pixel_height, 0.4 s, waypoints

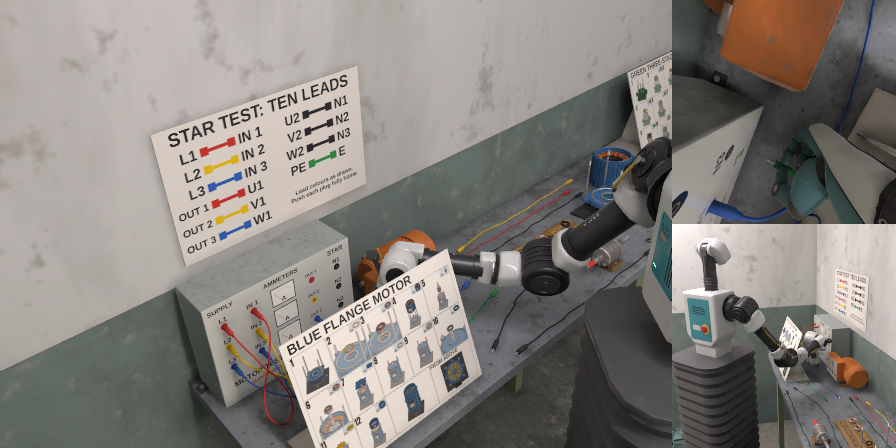R -58 958 1049, -82 51 -27, 44 86 26, 0, tips 19 35 106, 20 54 108, 7 45 62, -10 44 55, -22 42 50. Base. Camera 1004, -5 52 85, 100 9 0

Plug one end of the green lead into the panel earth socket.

R349342046t500508495i501492495m500500501r500500500l501499501 B500500500
